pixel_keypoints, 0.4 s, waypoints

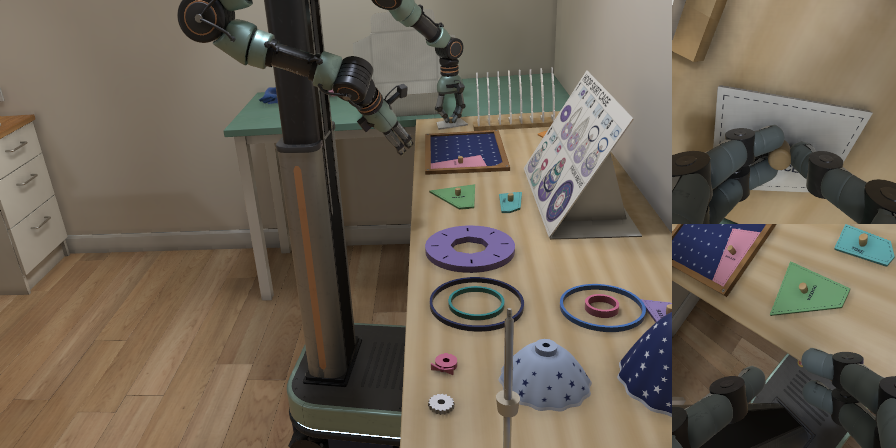R 142 -190 1506, 46 43 78, 51 59 -63, 23, tips 0 -21 146, 12 19 147, -12 19 147. L 388 -361 2229, 9 90 43, -95 21 -24, 4, tips 0 12 145, 12 -8 147, -12 -11 147. Base. Camera 1469, -10 -90 -43

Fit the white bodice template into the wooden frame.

R539331500554367501567384499t500500500i500501500m500501500 L611276489609330489613329489t500496498i500503499m500505498 B500500500
